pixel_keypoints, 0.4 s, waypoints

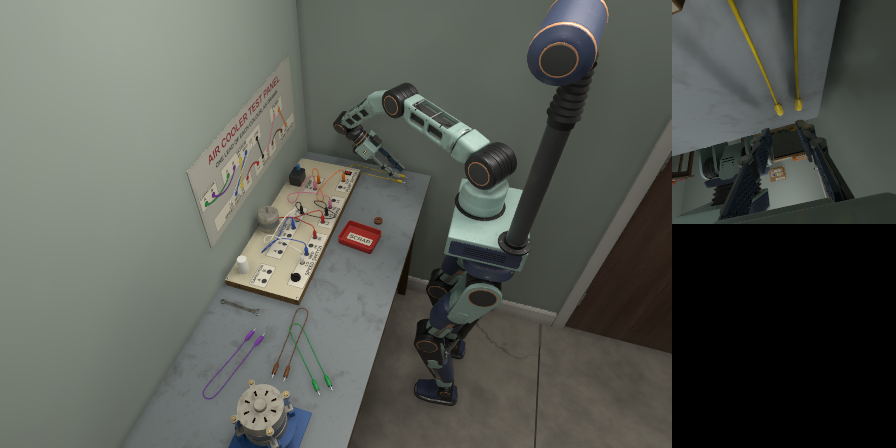R 240 -210 1847, 75 63 23, 37 -67 64, 44. Base. Camera 1245, -2 -69 -72

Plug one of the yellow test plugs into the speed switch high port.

R536399515556434518560424511 B500500500
